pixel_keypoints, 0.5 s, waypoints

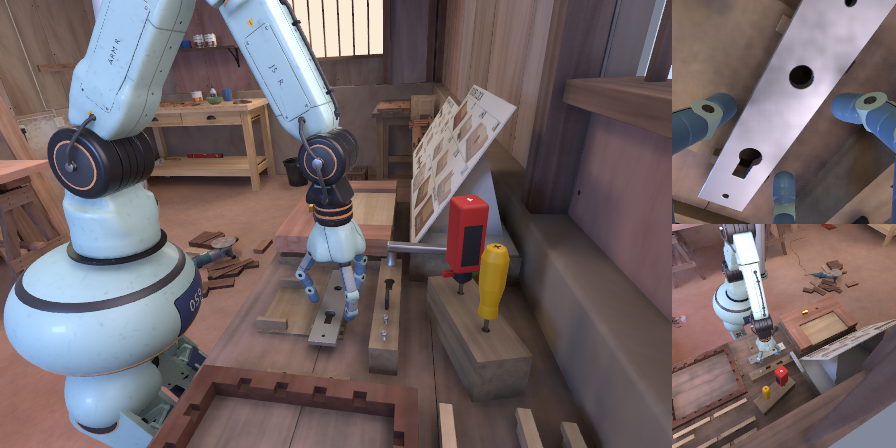R 7 127 638, 6 91 42, 98 2 -20, 74, tips 0 -45 147, 39 23 147, -39 23 147. Base. Camera 417, -6 -91 -42

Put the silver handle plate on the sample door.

R498526509476613508531618508t500500500i500500500m500500500 B500500500
